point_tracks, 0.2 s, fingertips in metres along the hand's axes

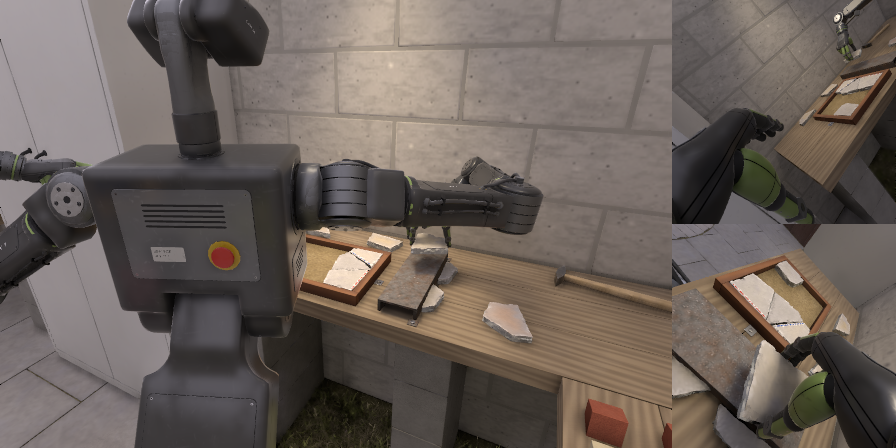R 259 47 1086, 3 92 39, -96 -8 25, 80, tips 15 -2 126, 24 94 126, 7 92 125, -10 42 56, -22 42 51. L -613 -65 969, 43 70 57, -75 63 -21, 96, tips 15 12 123, 21 -106 124, 4 -106 125, -13 -107 122, -28 -104 102. Base. Camera 603, -2 -91 -41
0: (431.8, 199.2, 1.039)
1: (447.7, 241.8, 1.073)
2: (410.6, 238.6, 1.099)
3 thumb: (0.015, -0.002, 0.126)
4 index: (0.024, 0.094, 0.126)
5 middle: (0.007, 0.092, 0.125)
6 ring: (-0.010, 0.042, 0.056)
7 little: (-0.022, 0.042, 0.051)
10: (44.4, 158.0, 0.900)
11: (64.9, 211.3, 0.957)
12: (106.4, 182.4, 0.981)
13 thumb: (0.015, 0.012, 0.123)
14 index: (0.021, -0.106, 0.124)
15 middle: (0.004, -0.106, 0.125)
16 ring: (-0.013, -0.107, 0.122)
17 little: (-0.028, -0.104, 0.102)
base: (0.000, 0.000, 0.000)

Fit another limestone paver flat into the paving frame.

0: (411.1, 197.9, 1.051)
1: (424.6, 238.2, 1.096)
2: (393.9, 238.7, 1.100)
3 thumb: (0.016, 0.037, 0.125)
4 index: (0.023, 0.072, 0.126)
5 middle: (0.006, 0.071, 0.122)
7 little: (-0.021, 0.041, 0.051)
10: (44.4, 158.2, 0.900)
11: (64.9, 211.5, 0.957)
12: (106.4, 182.5, 0.981)
